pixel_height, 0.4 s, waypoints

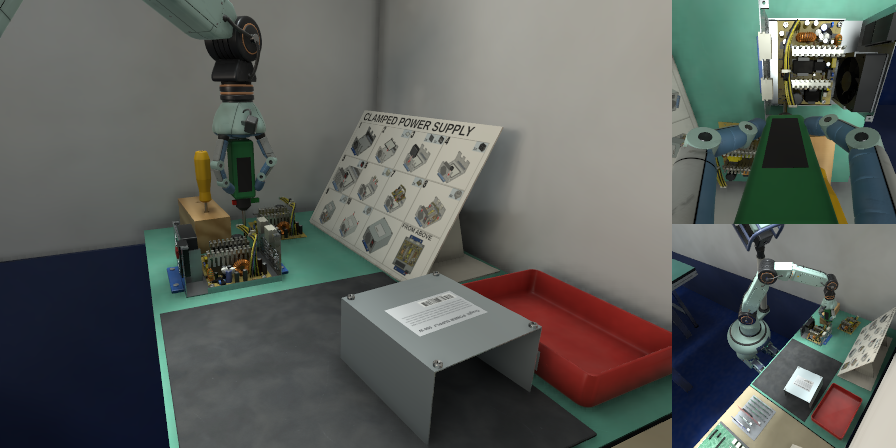R -174 188 807, 1 100 -2, -100 1 9, 40, tips 0 -28 146, 27 15 146, -22 13 145. Base. Camera 330, 0 31 95, 100 -1 0

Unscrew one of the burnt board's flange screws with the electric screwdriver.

R242186135500500500485t500530485i464476475m531482480 B500500500
